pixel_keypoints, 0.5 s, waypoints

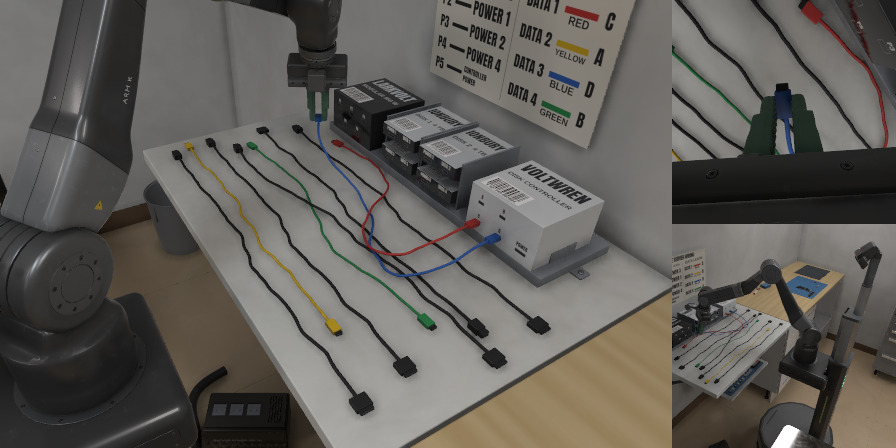R -35 -222 1077, -1 69 72, 100 3 -1, 13. Base. Camera 575, 1 -80 -59

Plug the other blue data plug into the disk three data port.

R524273427524358435532361426 B500500500
